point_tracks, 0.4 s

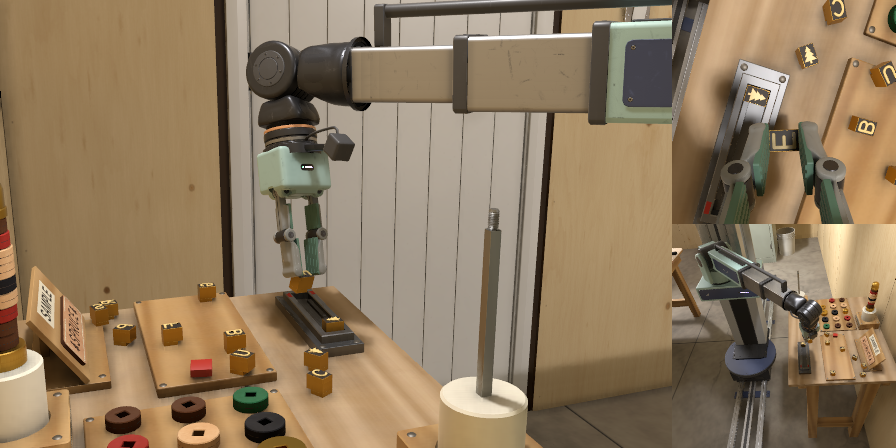R -38 46 890, 11 99 -9, -77 2 -64, 21. Base. Camera 1140, 0 -97 -24
0: (292.2, 161.9, 0.901)
1: (316.4, 261.2, 0.903)
2: (288.6, 263.2, 0.877)
base: (0.000, 0.000, 0.000)

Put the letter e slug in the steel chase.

0: (307.9, 188.6, 0.940)
1: (332.7, 281.0, 0.909)
2: (316.8, 282.8, 0.903)
